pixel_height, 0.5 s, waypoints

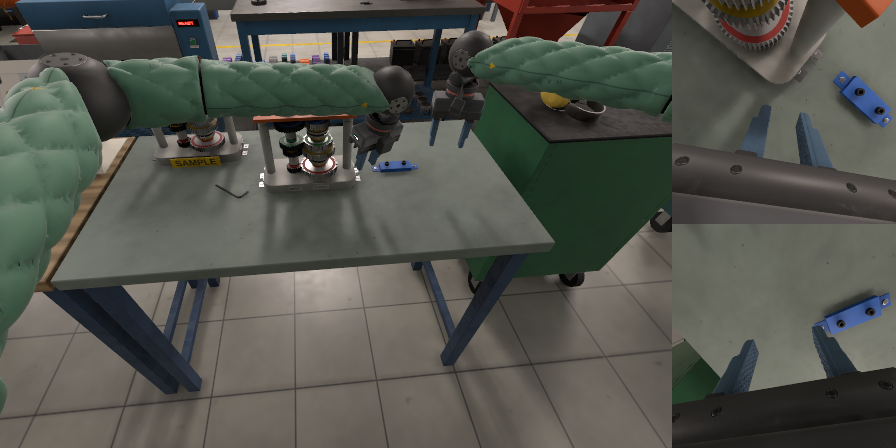R 284 454 733, 0 100 0, -99 0 12, 62. L 73 472 667, -16 96 24, 84 1 54, 30. Base. Head -6 45. Camera 573, 0 72 69, 100 0 0

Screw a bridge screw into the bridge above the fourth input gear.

R454146101501458499500 L387153087485462486500 B500500500
